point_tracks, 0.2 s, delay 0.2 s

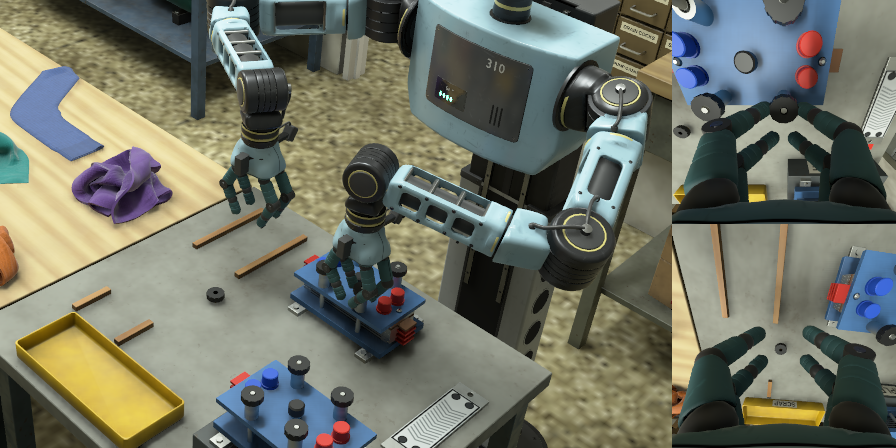R -132 -25 1703, -9 81 58, 81 40 -43, 38, tips 18 -27 130, 19 27 131, -19 26 131, -19 -27 131. L 30 106 1603, -9 81 58, 72 45 -52, 23, tips 19 20 131, 19 -20 131, -19 -13 129, -19 12 129. Base. Camera 1125, 9 -81 -58
0: (258.4, 145.6, 1.633)
1: (241.6, 200.8, 1.715)
2: (268.8, 214.6, 1.690)
3: (0.018, -0.027, 0.130)
4: (0.019, 0.027, 0.131)
5: (-0.019, 0.026, 0.131)
6: (-0.019, -0.027, 0.131)
10: (362.5, 228.8, 1.533)
11: (364.7, 298.1, 1.591)
12: (344.1, 284.4, 1.614)
13: (0.019, 0.020, 0.131)
14: (0.019, -0.020, 0.131)
15: (-0.019, -0.013, 0.129)
16: (-0.019, 0.012, 0.129)
base: (0.000, 0.000, 0.000)

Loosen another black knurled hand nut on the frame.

0: (258.3, 145.6, 1.633)
1: (241.5, 200.8, 1.715)
2: (268.8, 214.6, 1.690)
4: (0.019, 0.028, 0.131)
6: (-0.019, -0.026, 0.131)
10: (358.8, 225.0, 1.540)
11: (355.8, 298.4, 1.589)
12: (346.3, 276.4, 1.631)
13: (0.018, 0.026, 0.132)
14: (0.019, -0.026, 0.132)
15: (-0.019, -0.022, 0.130)
16: (-0.019, 0.022, 0.130)
